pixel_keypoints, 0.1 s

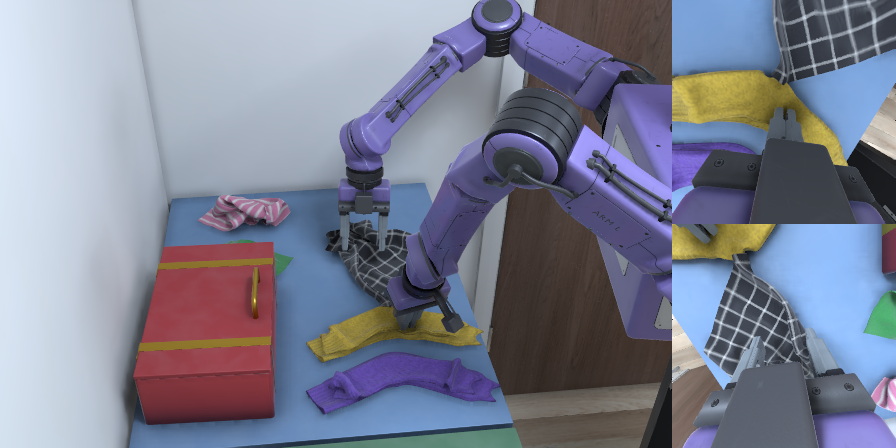R 53 35 1396, 0 91 41, -100 -2 5, 59. L 124 168 1282, -11 58 80, 93 -22 29, 4. Base. Camera 890, -2 -82 -57

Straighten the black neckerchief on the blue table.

R538443495559535484517536482 L583595504577645504561651503 B500500500
